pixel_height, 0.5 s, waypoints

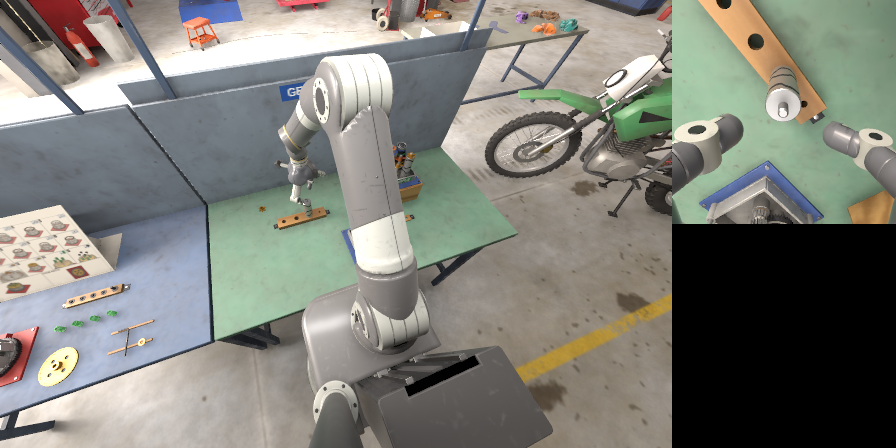R -128 720 606, 0 100 1, 36 0 93, 60, tips 0 -43 169, 30 124 157, 0 40 169, -30 123 158. Base. Head -19 58. Camera 893, 0 84 54, 100 0 0

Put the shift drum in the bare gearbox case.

R306201118499500500486t500506490i500500501m500492492r500501499 B500500500 E500500
